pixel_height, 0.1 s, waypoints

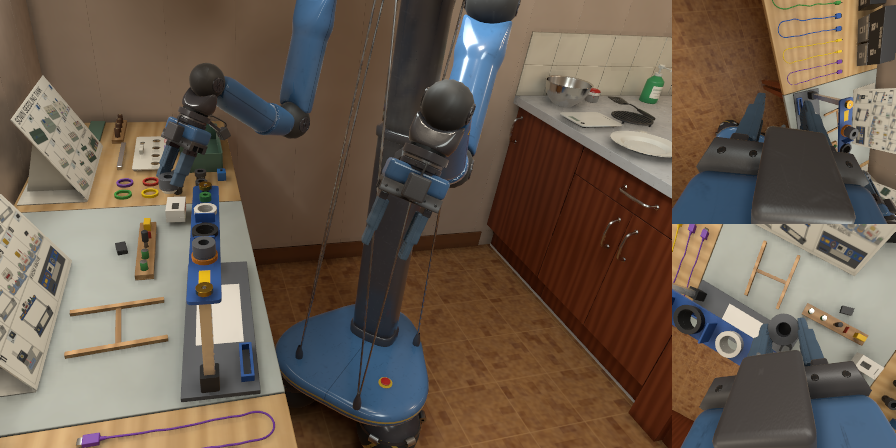R -321 524 1014, -32 87 -39, -79 -2 61, 38. L 113 424 652, -32 88 -35, -95 -29 13, 51. Base. Camera 813, 4 52 85, 100 -8 0

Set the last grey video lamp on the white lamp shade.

R197178309499495499490 L385242390501501499500
